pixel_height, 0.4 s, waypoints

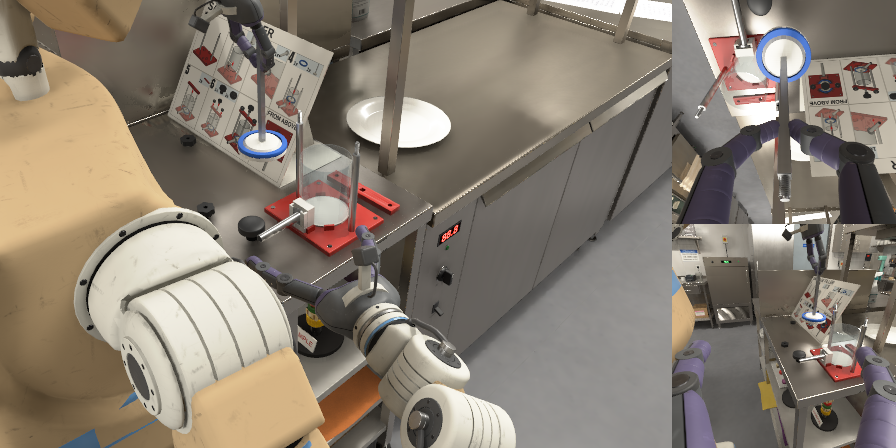R -10 500 581, -48 7 88, 88 3 47, 126, tips 0 -74 146, 0 74 147. L -113 454 1010, 23 94 23, -69 -1 73, 3, tips 0 11 145, 0 -9 146. Base. Camera 778, 2 62 78, 100 -4 0

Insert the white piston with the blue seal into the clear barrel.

R312249278 L318061336499497500497t500476486i500534478 B500500500
